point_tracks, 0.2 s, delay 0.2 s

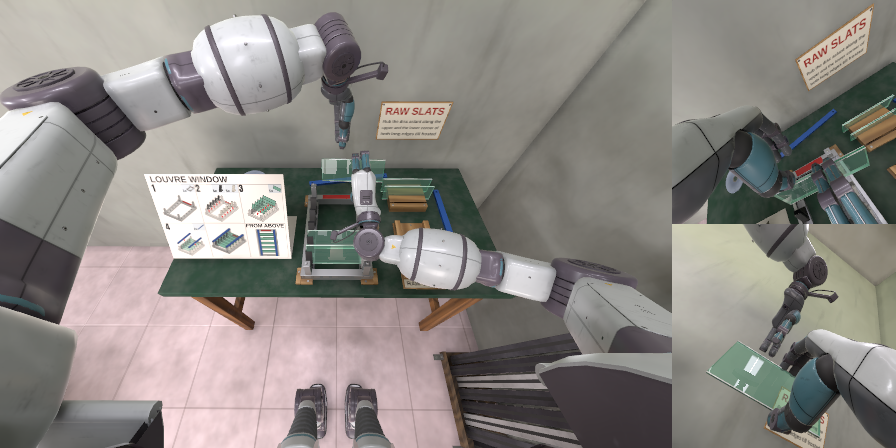R 72 -168 717, 1 -59 81, 0 -81 -59, 69, tips 22 12 153, 33 102 154, 9 102 154. L 19 -257 676, -1 75 66, 0 66 -75, 26, tips 22 -35 154, 34 -82 155, 9 -81 155. Base. Head 0 54. Camera 728, 0 -58 -81
0: (360.6, 188.0, 0.620)
1: (356.8, 183.4, 0.743)
2: (358.4, 156.9, 0.690)
3: (0.022, 0.012, 0.153)
4: (0.033, 0.102, 0.154)
5: (0.009, 0.102, 0.154)
10: (342.4, 92.8, 0.596)
11: (341.4, 140.8, 0.659)
12: (341.1, 135.0, 0.693)
13: (0.022, -0.035, 0.154)
14: (0.034, -0.082, 0.155)
15: (0.009, -0.081, 0.155)
base: (0.000, 0.000, 0.000)
head: (0.002, 0.951)

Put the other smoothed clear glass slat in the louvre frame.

0: (352.6, 182.0, 0.628)
1: (350.0, 172.0, 0.741)
2: (351.0, 150.6, 0.691)
3: (0.023, 0.035, 0.151)
4: (0.033, 0.092, 0.154)
5: (0.008, 0.090, 0.152)
10: (341.5, 92.8, 0.595)
11: (341.0, 140.8, 0.659)
12: (340.7, 134.8, 0.693)
14: (0.034, -0.081, 0.155)
